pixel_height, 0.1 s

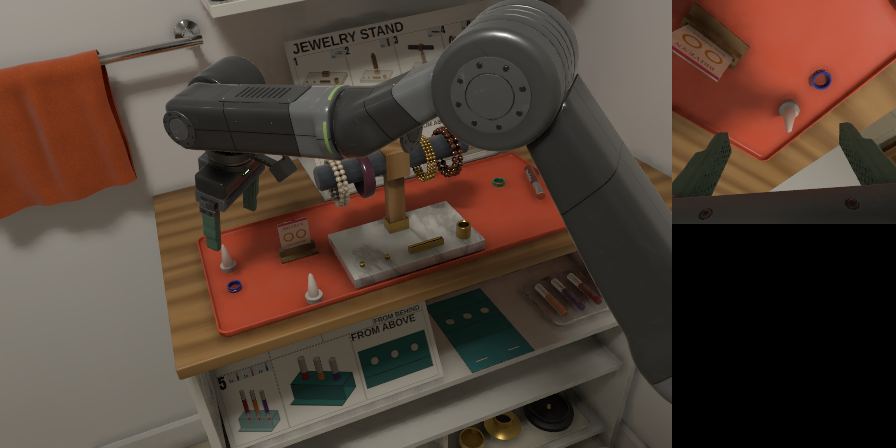R -210 466 717, -21 96 16, -42 6 -90, 91. Base. Camera 569, -6 56 83, 99 11 0

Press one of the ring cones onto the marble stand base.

R229228088497501506500 B500500500
